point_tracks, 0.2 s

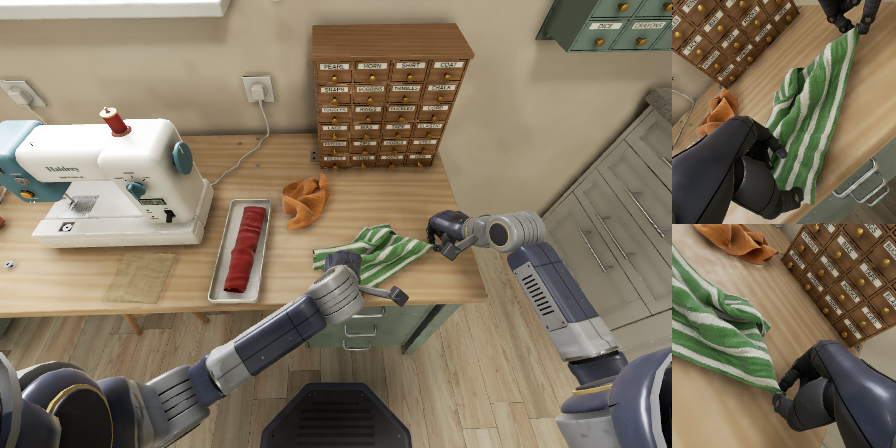R 246 53 736, 0 58 82, -43 -74 52, 0, tips 16 41 122, 17 54 123, 7 45 63, -10 43 56, -22 42 51. L 32 137 690, 0 57 82, -14 81 -57, 25, tips 16 -19 125, 15 -75 126, 6 -43 74, -10 -41 66, -22 -39 59. Base. Head 0 55. Camera 904, 0 -57 -82
0: (449.4, 215.7, 0.638)
1: (436.6, 247.6, 0.731)
2: (431.8, 241.4, 0.741)
3: (0.016, 0.041, 0.122)
4: (0.017, 0.054, 0.123)
5: (0.007, 0.045, 0.063)
6: (-0.010, 0.043, 0.056)
7: (-0.022, 0.042, 0.051)
10: (350.9, 257.6, 0.591)
11: (347.5, 291.2, 0.677)
12: (349.7, 273.5, 0.702)
13: (0.016, -0.019, 0.125)
14: (0.015, -0.075, 0.126)
15: (0.006, -0.043, 0.074)
16: (-0.010, -0.041, 0.066)
17: (-0.022, -0.039, 0.059)
base: (0.000, 0.000, 0.000)
head: (0.001, 0.961)

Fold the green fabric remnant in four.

3: (0.016, 0.050, 0.118)
4: (0.018, 0.045, 0.119)
10: (351.1, 259.5, 0.597)
11: (347.7, 292.5, 0.683)
12: (349.9, 274.9, 0.708)
14: (0.014, -0.075, 0.126)
17: (-0.021, -0.039, 0.059)
